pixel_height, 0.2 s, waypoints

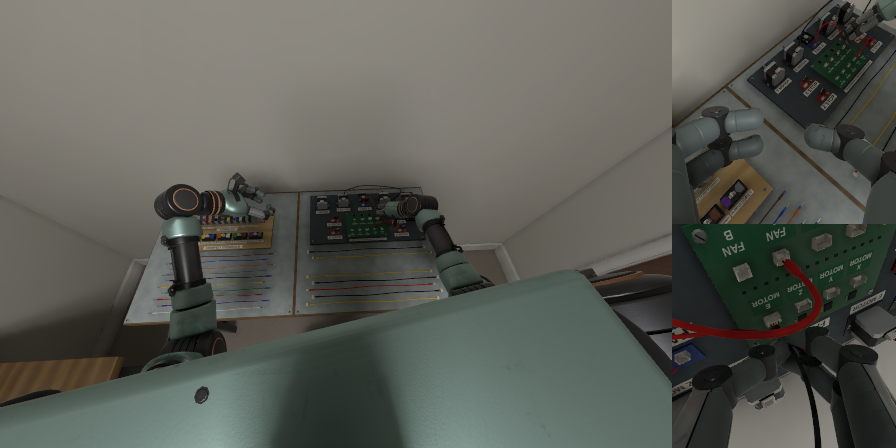R 179 753 496, -35 83 44, -91 -41 5, 0, tips 0 -3 144, 12 7 147, -12 2 145. L -205 544 397, 55 67 50, 67 0 -74, 29, tips 0 23 129, 12 -22 130, -12 -23 130. Base. Camera 812, 0 86 51, 100 0 0

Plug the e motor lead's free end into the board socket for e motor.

R379212062500500500501t500509496i500488495m500494498 L266201268500500500501t500501501i500500500m500500500 B500500500
